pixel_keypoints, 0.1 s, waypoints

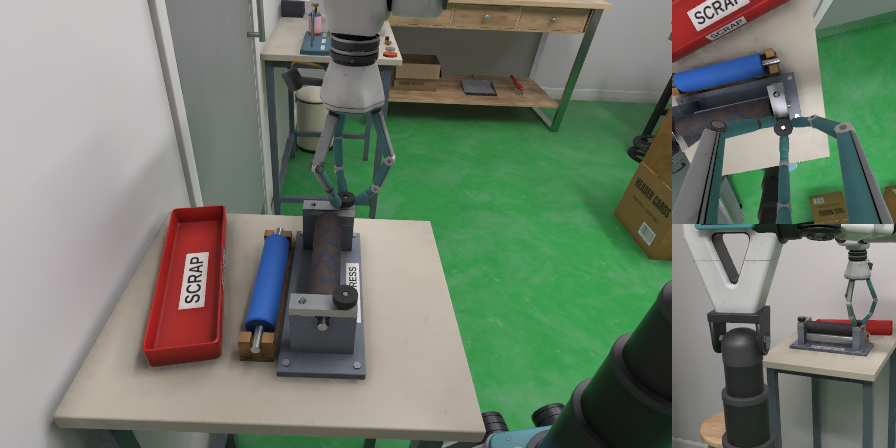R 16 -42 647, -3 80 60, 68 -42 59, 24, tips 0 -19 198, 14 10 199, -15 9 199. Camera 468, 3 -80 -60

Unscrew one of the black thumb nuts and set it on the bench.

R512346499494462505522451494t500497500i502501500m498501500
